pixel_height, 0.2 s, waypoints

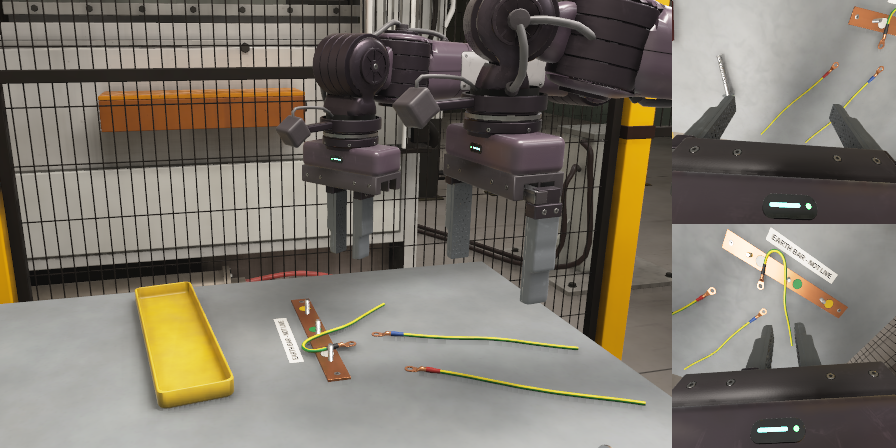R 16 236 730, -1 100 0, -76 0 65, 24. L 140 195 543, 0 100 0, -34 0 94, 110. Camera 345, 0 28 96, 100 0 0

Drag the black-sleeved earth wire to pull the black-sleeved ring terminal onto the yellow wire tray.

R349262086500500500500 L490287127
